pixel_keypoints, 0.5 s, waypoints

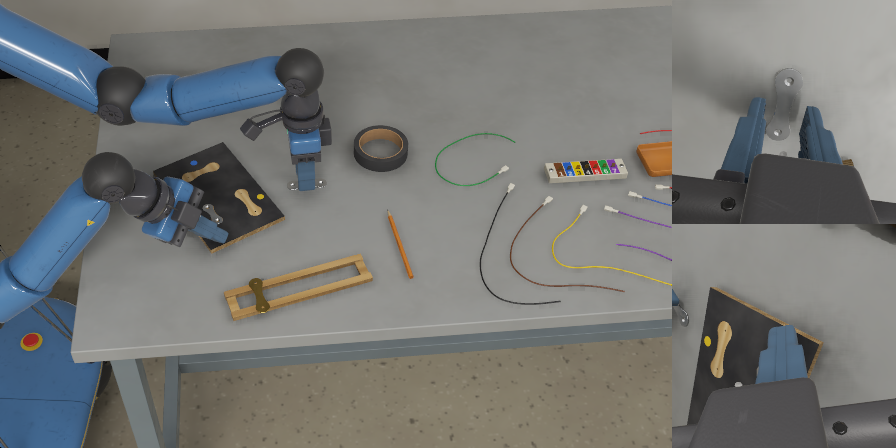R -194 17 1473, 61 38 70, -37 91 -17, 0. L -53 -84 1573, 1 68 73, 13 73 -67, 31. Camera 1126, 0 -68 -74

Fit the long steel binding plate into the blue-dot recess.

R326472502383507502378523502 L469357506471443510469425502
